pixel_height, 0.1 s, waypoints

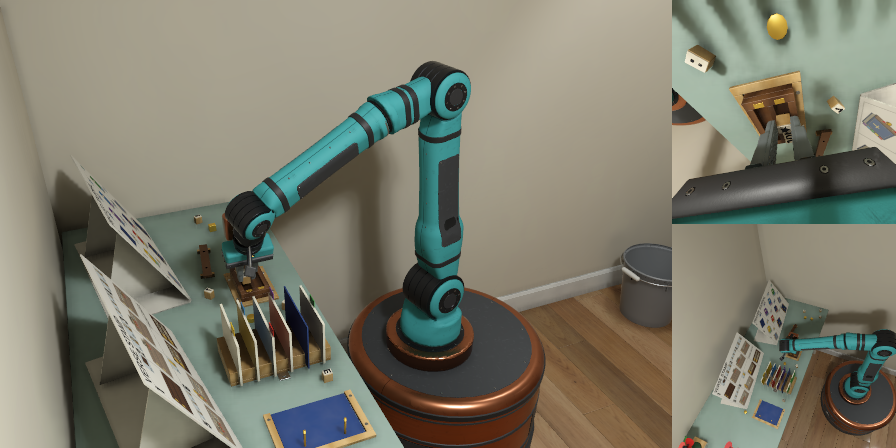R -221 896 1302, -14 93 35, -93 0 -38, 19. Camera 960, 0 50 86, 100 1 0

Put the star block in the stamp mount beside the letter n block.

R245275059500500500481
